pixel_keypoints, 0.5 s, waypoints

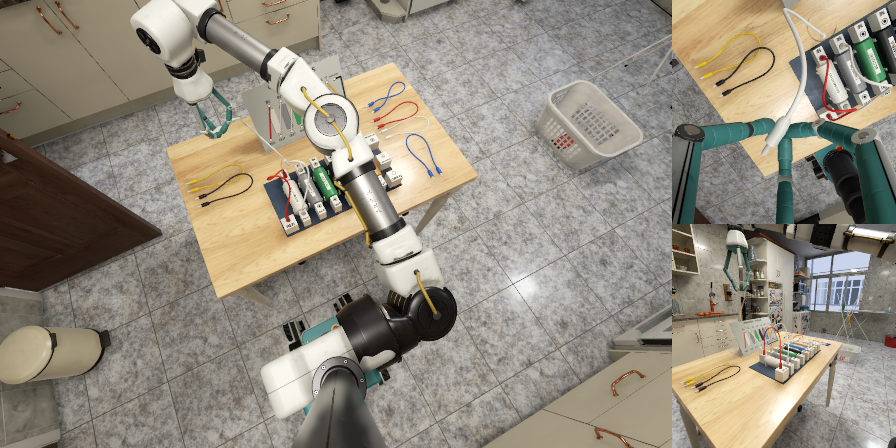R -320 -253 831, 0 36 93, 83 52 -20, 9, tips 0 -17 199, 6 5 197, -6 5 197. Base. Camera 1122, 0 -36 -93

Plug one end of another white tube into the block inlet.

R369309502383356500389360503t500521492i497485496m499488498
